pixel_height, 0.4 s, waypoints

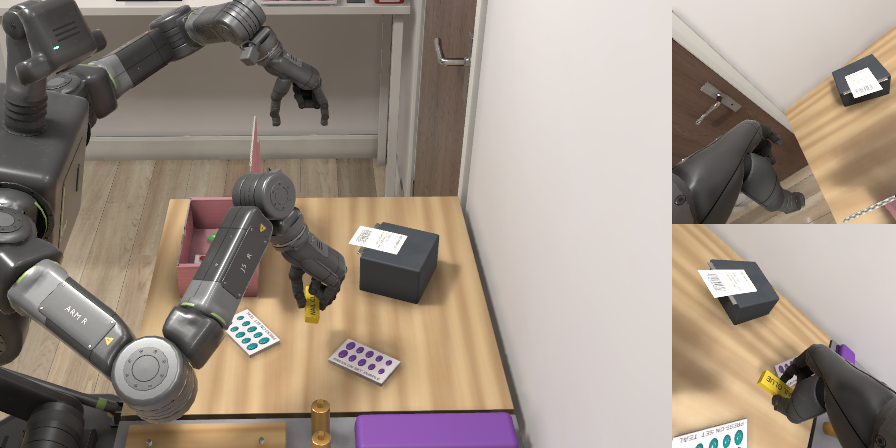R -31 910 1109, -17 99 -2, 98 17 5, 8, tips 15 31 124, 15 62 125, 7 45 63, -10 41 56, -22 42 51. L -62 807 1532, 0 100 0, -100 0 -4, 52, tips 15 -1 124, 15 -92 126, 6 -43 74, -10 -40 66, -21 -39 59. Base. Camera 1000, 0 57 83, 100 -1 0

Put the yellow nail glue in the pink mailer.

R237289103497500505492t501513496i502487496m500500500r499502499l500500500 L300119192500500500501t500499500m500500500r500500500l500500500 B500500500
